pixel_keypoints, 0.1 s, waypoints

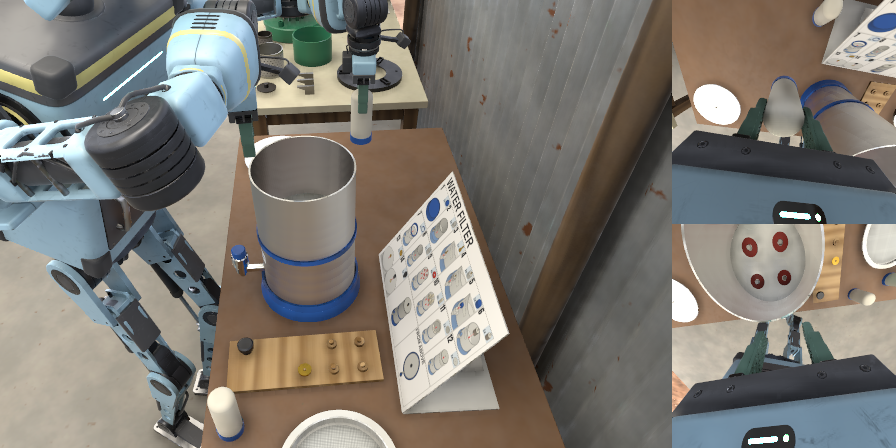R -156 -149 908, 1 72 70, 16 69 -71, 50. L 60 -277 1148, 1 71 70, -1 70 -71, 47. Base. Camera 962, -1 -72 -69

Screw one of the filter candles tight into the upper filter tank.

R403283501412358501413391501 L527239501526325503525305498 B478514414
